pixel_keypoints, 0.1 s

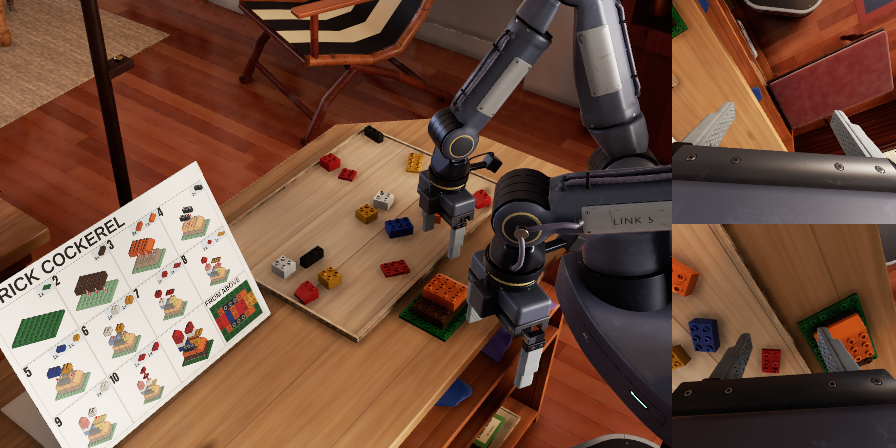R 190 25 1553, -1 77 63, 46 56 -68, 74. L 208 154 1099, -1 77 64, 38 59 -71, 110. Base. Camera 1084, 1 -77 -64

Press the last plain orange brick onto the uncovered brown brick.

R608423520592478520613525518 L673575500687732500635627500 B500500500
